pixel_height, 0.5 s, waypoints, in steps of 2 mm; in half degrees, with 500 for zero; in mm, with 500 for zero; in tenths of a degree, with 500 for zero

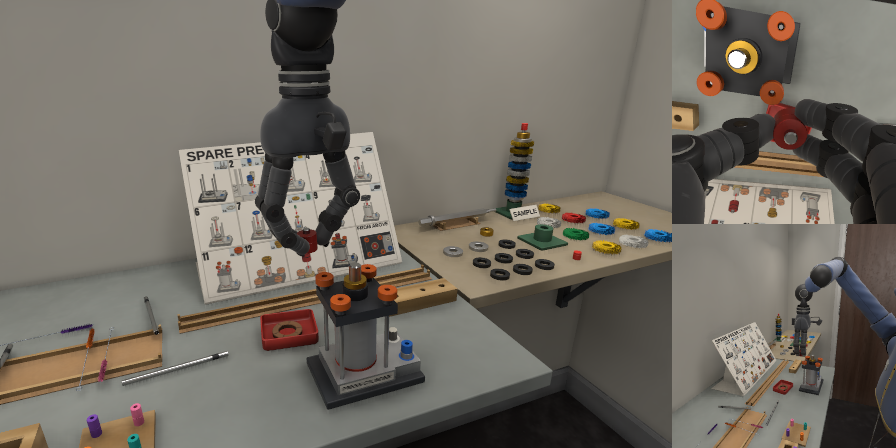R -40 223 535, -1 100 0, -91 -1 -42, 12, tips 0 -17 176, 15 18 177, -15 18 178. Base. Camera 1234, -1 36 93, 100 2 0

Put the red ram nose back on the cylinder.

R354231511500507498488t500528485i500477490m500477489 B500500500
